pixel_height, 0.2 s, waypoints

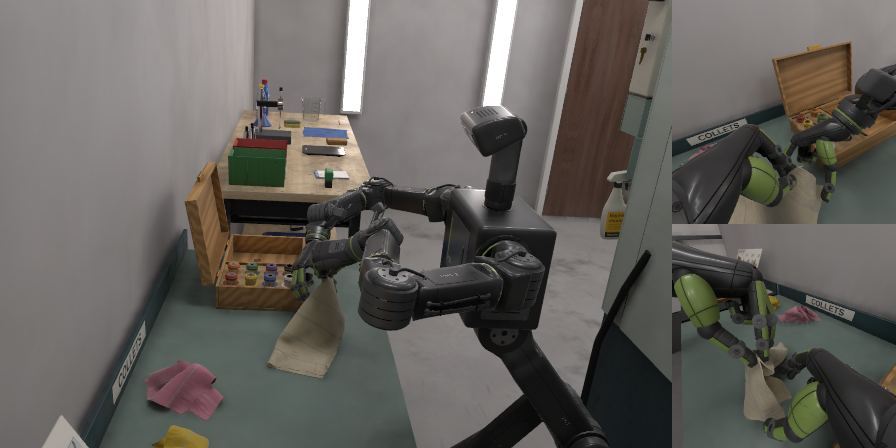R 6 692 1356, 41 79 -45, -77 4 -63, 66, tips 15 6 124, 23 87 126, 6 87 125, -10 41 66, -22 39 60. L 13 617 1327, -11 87 48, 98 16 -7, 0, tips 15 -32 124, 23 -46 124, 7 -46 125, -10 -43 56, -22 -41 51. Base. Camera 792, 2 35 94, 100 -7 0

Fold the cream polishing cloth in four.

R320294100500499500501t500500500i500501500m500500500r500500499l500500500 L324270176t504469487i495514493m498513492r500500500l500500500 B500500500
